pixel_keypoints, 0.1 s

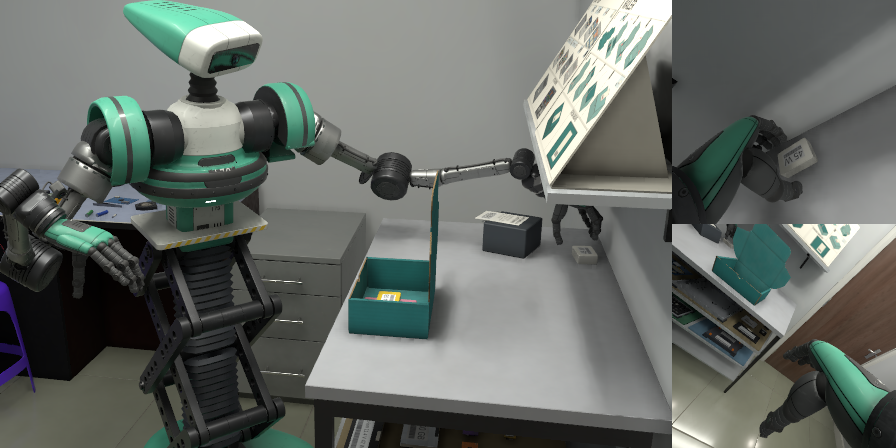R -393 108 1300, 21 94 26, 96 -16 -21, 96, tips 15 -12 123, 21 101 126, 4 106 125, -12 107 122, -28 104 103. L 574 31 1796, 18 94 28, -98 16 11, 66, tips 15 -7 124, 21 -87 125, 4 -87 125, -13 -88 121, -27 -88 110. Base. Camera 636, -1 -95 -30

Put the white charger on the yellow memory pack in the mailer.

R253494500243599500303584500t500500500i500504498m500499500r500500500l500500500 L733446500719523500758514500t500501500i500500500m500500500r500500500l500498500 B500500500
